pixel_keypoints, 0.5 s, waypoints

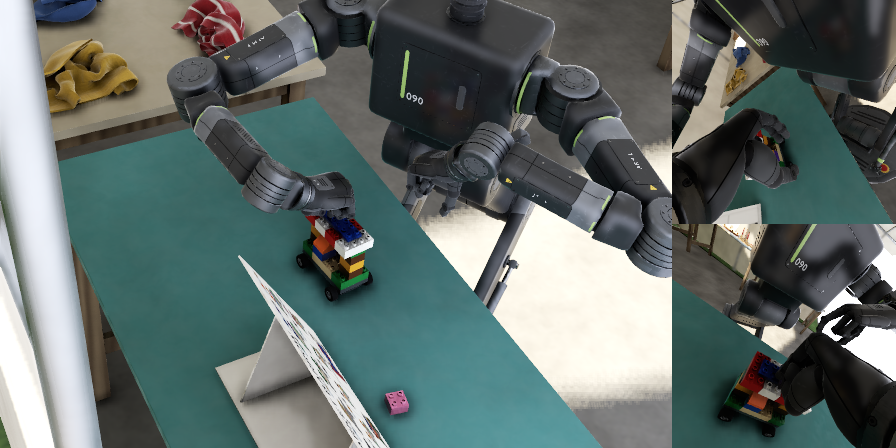R -8 -20 1739, 12 55 83, 83 -51 22, 0, tips 21 44 80, 18 47 124, 6 44 74, -10 40 66, -22 39 60. L 175 -44 1717, -8 72 69, 57 60 -56, 44, tips 15 -17 124, 23 -76 126, 7 -77 125, -10 -40 66, -21 -40 59. Base. Camera 1341, 8 -72 -69

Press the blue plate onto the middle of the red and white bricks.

R501426498503488498512479498t500500500i499502501m500500500r500500501l500500500 L607385500t500500500m500500500r500500500l500500500 B500500500
